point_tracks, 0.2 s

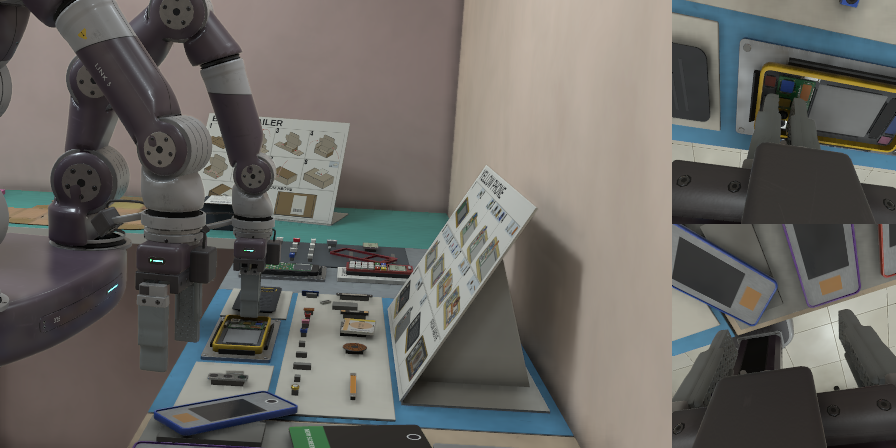R -185 136 1008, -5 98 19, -18 18 -97, 94. L -141 138 1474, -5 98 19, -2 19 -98, 11. Base. Camera 455, 5 -98 -19
0: (172.3, 239.2, 0.985)
1: (187.5, 328.7, 1.063)
2: (151.1, 360.0, 0.953)
10: (251.7, 235.6, 1.452)
11: (248.0, 309.6, 1.459)
12: (250.1, 304.3, 1.490)
base: (0.000, 0.000, 0.000)

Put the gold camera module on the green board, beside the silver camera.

0: (172.4, 239.4, 0.985)
1: (187.6, 328.9, 1.063)
2: (151.2, 360.1, 0.952)
10: (251.4, 240.9, 1.453)
11: (247.8, 314.6, 1.461)
12: (249.7, 309.7, 1.489)
